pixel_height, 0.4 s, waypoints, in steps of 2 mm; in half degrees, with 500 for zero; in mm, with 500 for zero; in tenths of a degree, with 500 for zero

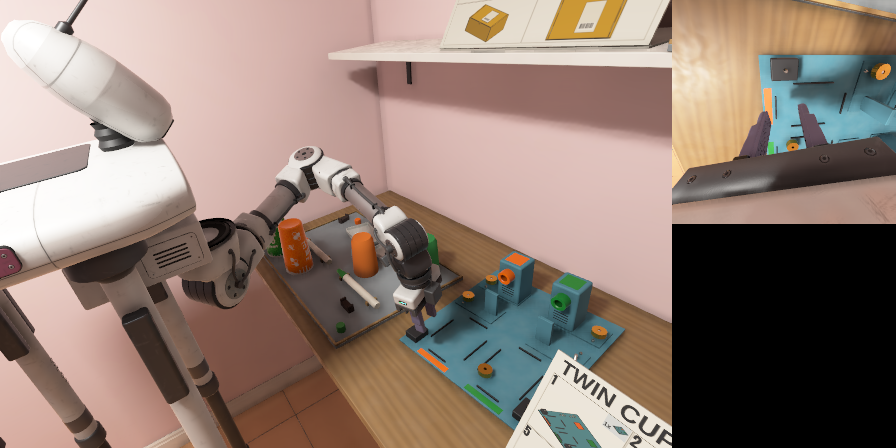R 107 607 633, 14 99 8, 65 -15 75, 37. Base. Camera 1508, -7 48 88, 99 15 0

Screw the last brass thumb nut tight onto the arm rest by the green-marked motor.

R425318450 B512466500
